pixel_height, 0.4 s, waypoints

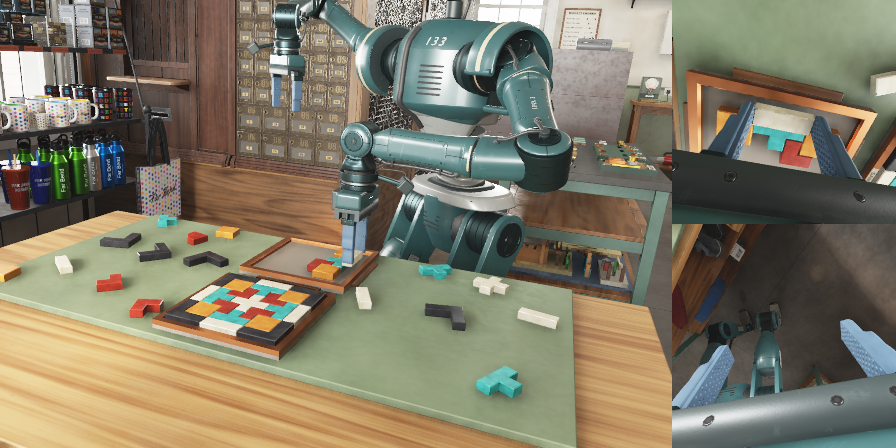R -121 127 1447, 0 100 0, -49 0 87, 110. L 53 348 981, 0 100 -1, -36 -1 -93, 59. Base. Camera 403, 2 29 96, 100 -5 0

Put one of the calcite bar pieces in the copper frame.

L353259038500501500510 B500500500
